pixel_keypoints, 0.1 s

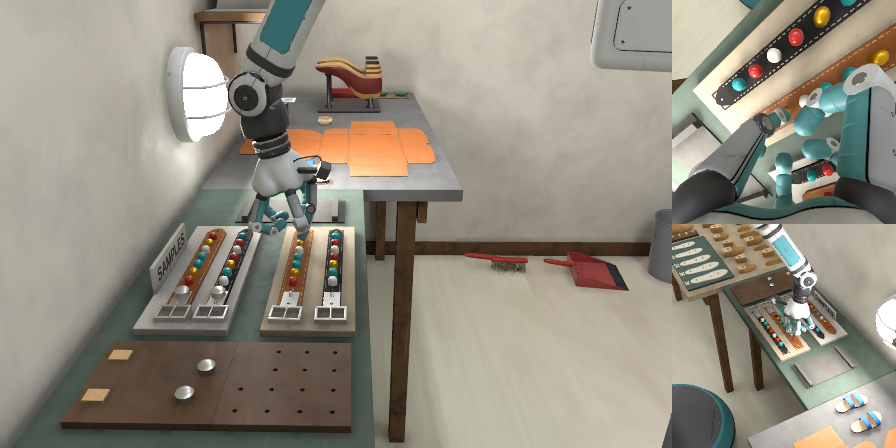R -63 16 984, 25 89 38, -97 22 13, 21, tips 0 -1 147, 26 -8 108, 16 22 108, -16 22 108, -26 -8 108. Base. Camera 437, -1 -92 -40

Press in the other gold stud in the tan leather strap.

R443409498472501499453508498t500501500i500500500m500500500r500500500l500500500 B500500500
